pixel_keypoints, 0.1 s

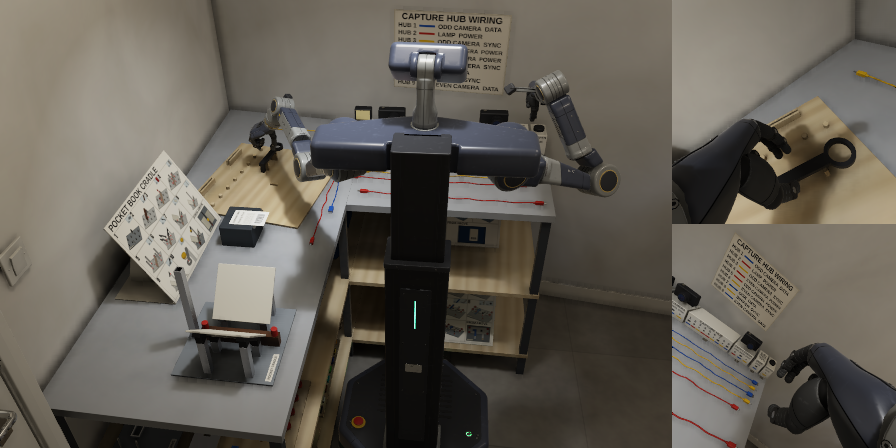R 580 -335 1880, 10 56 83, 13 -83 54, 38, tips 15 20 124, 24 73 125, 7 73 125, -10 40 66, -22 39 60. L -260 -291 2369, 12 67 74, 94 16 -30, 38, tips 15 -21 125, 23 -73 126, 6 -74 125, -10 -40 66, -21 -39 59. Base. Camera 1260, -5 -80 -60

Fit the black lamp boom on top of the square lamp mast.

R700285500694339501693321499t500500500r500500500l500500500 L423347501436385502425383501t500500500m500500500r500500499l500500500 B500500500
